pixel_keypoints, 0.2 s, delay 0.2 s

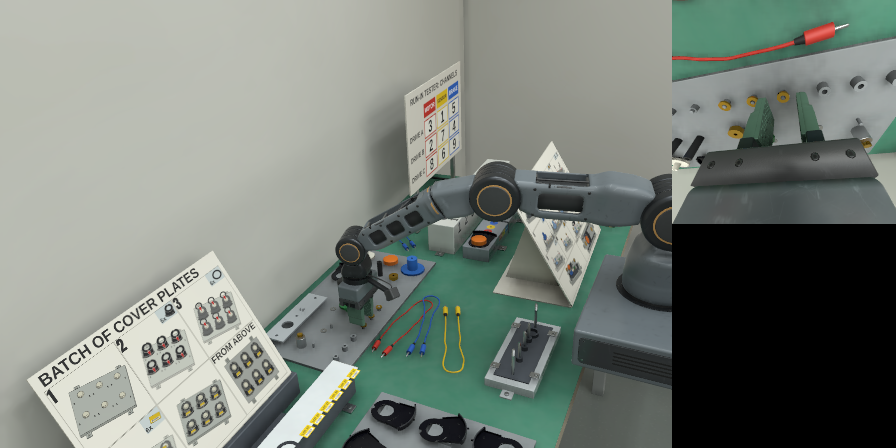R 60 216 1445, 10 89 44, -51 43 -75, 31. Base. Camera 878, -11 -89 -44

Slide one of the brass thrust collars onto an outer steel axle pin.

R520572502529627502519644502 B500500500
